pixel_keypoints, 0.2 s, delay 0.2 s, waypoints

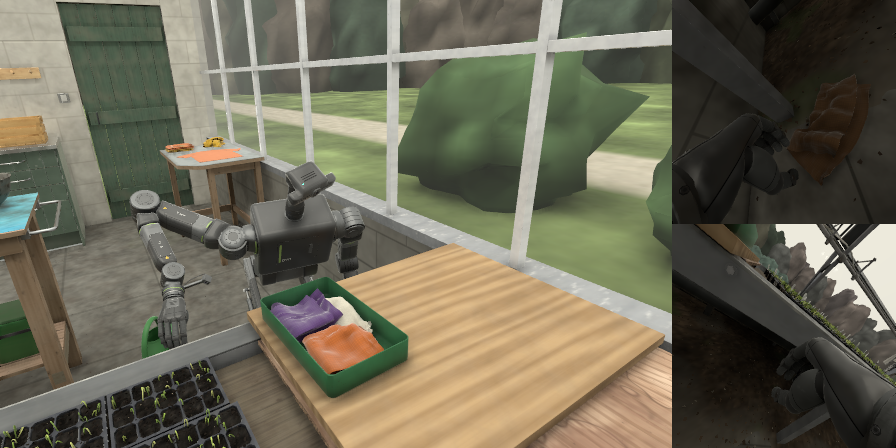R -442 348 1156, 16 99 -3, 27 -7 -96, 19, tips 15 30 124, 21 64 126, 4 63 125, -12 64 122, -28 66 110. L 203 653 1720, 4 93 36, -74 -22 63, 36, tips 15 -21 124, 21 -72 125, 4 -72 125, -12 -73 122, -27 -75 109. Base. Camera 1379, -4 -93 -36

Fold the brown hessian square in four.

R342616501348675504347680497t500500500i500500500m500501500r500500500l500500500 L546699509541729506550735511t500497500i500502500m500502500r500502500l500501500 B500500500
